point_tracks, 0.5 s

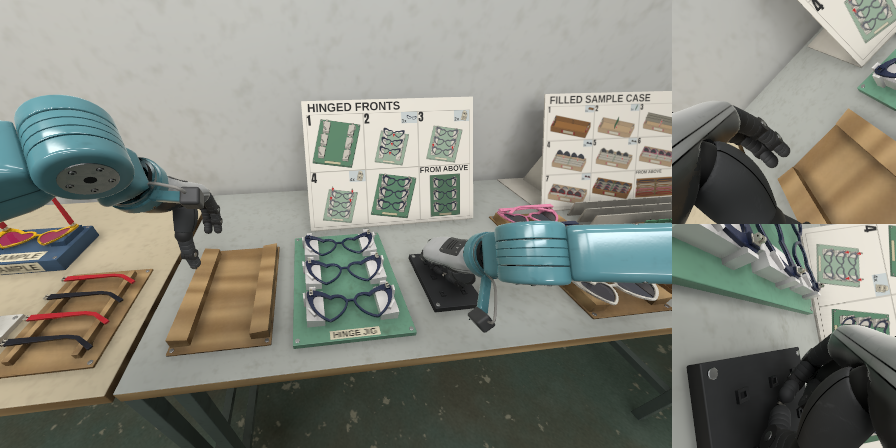R 213 100 507, 34 55 76, -61 -49 63, 0, tips 18 35 106, 19 56 107, 7 43 72. L -218 30 431, 0 81 59, 4 59 -81, 71, tips 15 -4 124, 21 -90 126, 4 -90 126. Base. Camera 394, 0 -80 -60
0: (442.6, 244.2, 0.416)
1: (448.5, 277.5, 0.501)
2: (439.6, 271.2, 0.514)
3: (0.018, 0.035, 0.106)
4: (0.019, 0.056, 0.107)
5: (0.007, 0.043, 0.072)
10: (178.2, 174.6, 0.360)
11: (192.7, 260.2, 0.394)
12: (213.2, 224.9, 0.467)
13: (0.015, -0.004, 0.124)
14: (0.021, -0.090, 0.126)
15: (0.004, -0.090, 0.126)
base: (0.000, 0.000, 0.000)

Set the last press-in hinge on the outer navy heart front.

0: (453.4, 236.4, 0.413)
1: (449.7, 275.7, 0.498)
2: (441.4, 268.7, 0.510)
3: (0.018, 0.037, 0.105)
4: (0.019, 0.053, 0.106)
5: (0.007, 0.043, 0.066)
10: (178.2, 174.6, 0.360)
11: (192.7, 260.2, 0.394)
12: (213.3, 224.8, 0.467)
